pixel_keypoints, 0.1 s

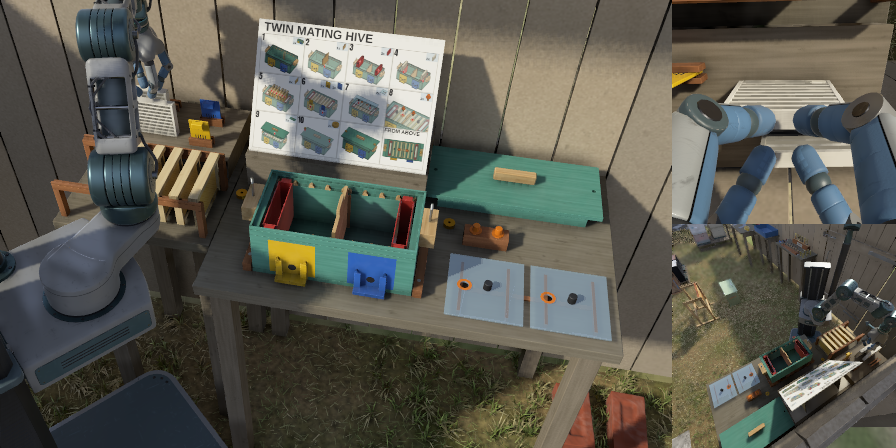R -451 -327 1777, -2 71 71, -54 -60 59, 26, tips 0 -22 157, 23 0 157, 0 22 157, -23 0 157. Base. Camera 1223, 2 -71 -70

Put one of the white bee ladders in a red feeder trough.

R304230501317304500307288502t500497500i503500500m500503500r497500500 B500500500
